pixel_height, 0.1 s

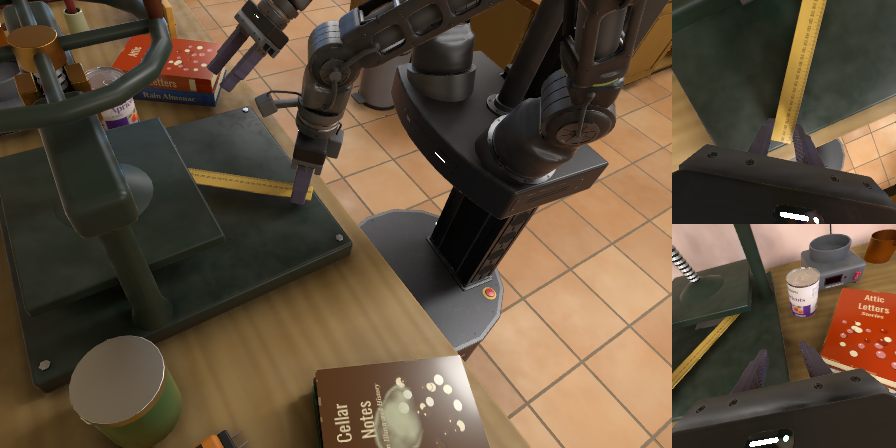R -175 517 776, -63 67 -39, -53 0 85, 54. L -5 569 535, -13 99 1, 10 0 99, 33. Camera 637, 8 78 63, 99 -10 0

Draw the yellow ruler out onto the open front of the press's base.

R221074120 L305193067500518500467
